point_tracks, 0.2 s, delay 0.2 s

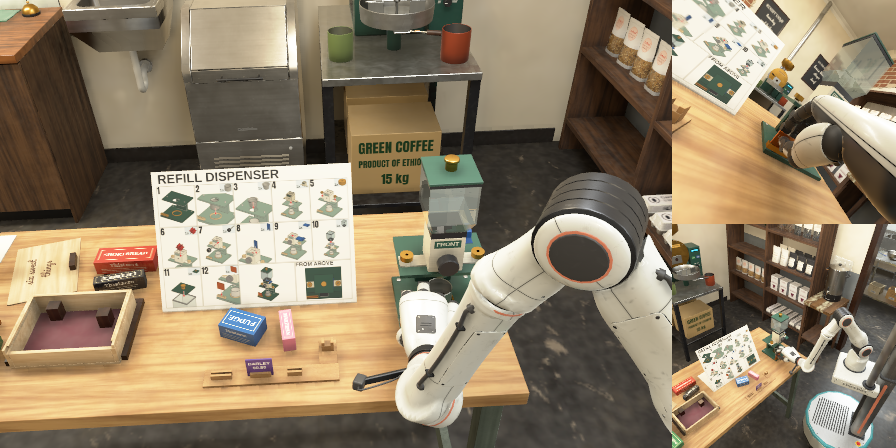R 157 204 1222, 11 27 96, 5 -96 26, 0, tips 26 84 165, 34 97 177, 5 103 178, -14 57 94, -30 55 84. Base. Camera 940, -3 -80 -61
0: (414.2, 317.8, 1.107)
1: (413.2, 329.7, 1.219)
2: (413.4, 319.7, 1.224)
3: (0.026, 0.084, 0.165)
4: (0.034, 0.097, 0.177)
5: (0.005, 0.103, 0.178)
6: (-0.014, 0.057, 0.094)
7: (-0.030, 0.055, 0.084)
base: (0.000, 0.000, 0.000)

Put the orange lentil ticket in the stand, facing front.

0: (414.2, 317.8, 1.107)
1: (413.1, 329.8, 1.220)
2: (413.3, 319.8, 1.225)
3: (0.029, 0.089, 0.159)
4: (0.031, 0.083, 0.173)
5: (0.006, 0.100, 0.177)
6: (-0.014, 0.058, 0.094)
7: (-0.030, 0.055, 0.083)
